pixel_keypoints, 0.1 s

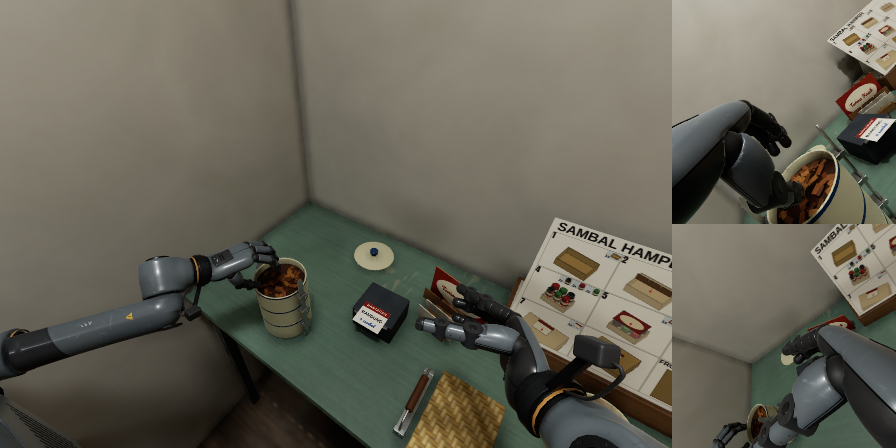R 149 116 443, -73 -26 63, 67 -11 74, 96, tips 17 -13 122, 29 106 123, 6 107 125, -18 107 121. L -167 119 771, 44 43 79, -70 72 0, 44, tips 17 -17 123, 26 -77 124, 6 -77 124, -15 -78 121. Base. Camera 1627, -3 -76 -65

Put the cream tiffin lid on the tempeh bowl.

R710693504590647504626608503t500500500 L415528509433570515456542512t500500500i500500500m500501500r500500500 B500500500
